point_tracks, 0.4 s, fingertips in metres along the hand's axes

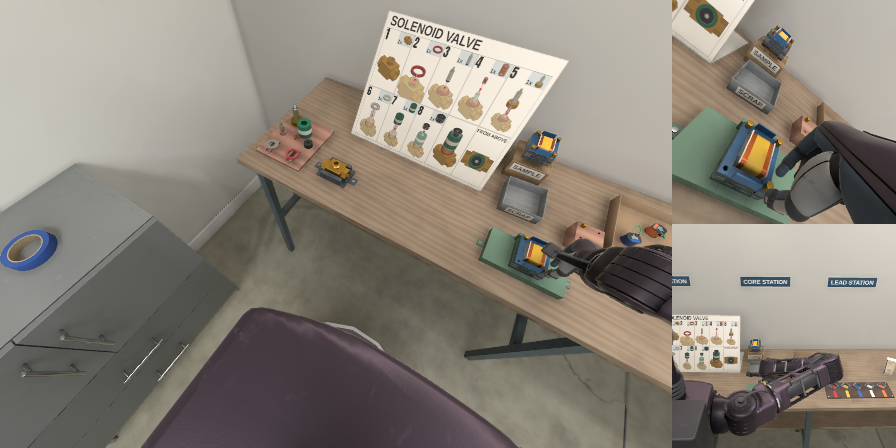R 417 85 486, 0 50 87, 69 -63 36, 7, tips 13 25 104, 13 53 105, 6 36 62, -9 34 55, -18 33 50. Base. Camera 1235, 0 -50 -87
0: (611.9, 239.6, 0.382)
1: (550.1, 272.1, 0.481)
2: (555.5, 262.4, 0.491)
3 thumb: (0.013, 0.025, 0.104)
4 index: (0.013, 0.053, 0.105)
5 middle: (0.006, 0.036, 0.062)
6 ring: (-0.009, 0.034, 0.055)
7 little: (-0.018, 0.033, 0.050)
base: (0.000, 0.000, 0.000)

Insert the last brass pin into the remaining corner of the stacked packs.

0: (630.1, 224.2, 0.379)
1: (563.5, 260.1, 0.478)
2: (569.5, 250.6, 0.488)
4 index: (0.012, 0.054, 0.105)
7 little: (-0.018, 0.033, 0.049)
